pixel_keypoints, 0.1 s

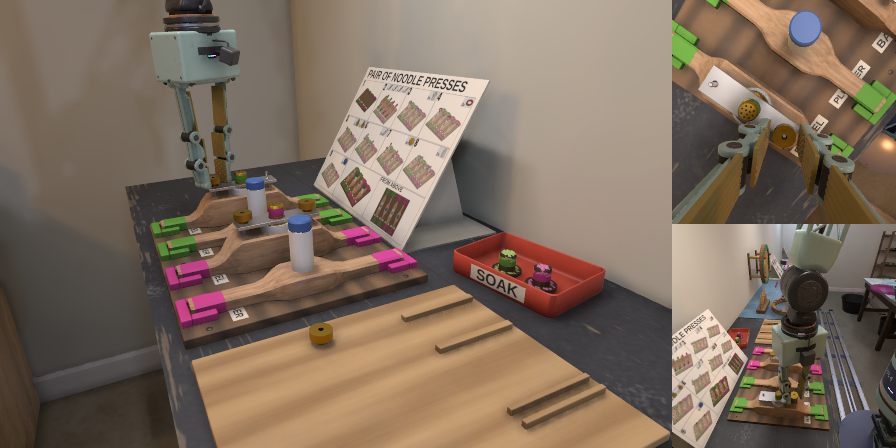R -227 -96 883, 4 93 38, -61 32 -73, 35. Camera 329, -3 -93 -37

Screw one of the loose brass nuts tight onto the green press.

R367322501384416504368427495
